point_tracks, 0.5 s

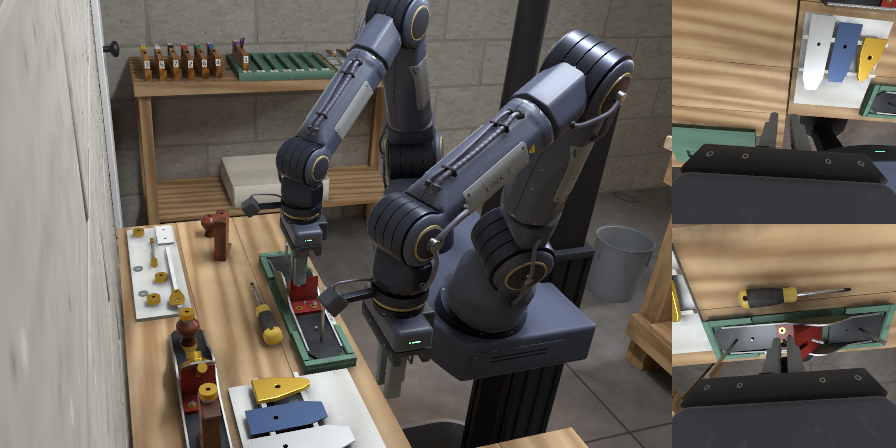R -68 92 1217, -6 87 49, -30 -48 82, 8. L 67 202 869, -5 88 47, -30 -46 83, 17. Base. Camera 1612, 6 -88 -47
0: (299.8, 215.9, 1.159)
1: (299.3, 278.8, 1.205)
2: (295.3, 270.3, 1.229)
10: (396.5, 303.5, 0.813)
11: (382.3, 371.6, 0.884)
12: (392.8, 390.4, 0.854)
base: (0.000, 0.000, 0.000)

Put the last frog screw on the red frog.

0: (301.4, 233.7, 1.171)
1: (300.8, 295.1, 1.219)
2: (297.1, 287.2, 1.240)
10: (396.5, 303.4, 0.813)
11: (382.3, 371.4, 0.884)
12: (392.8, 390.2, 0.854)
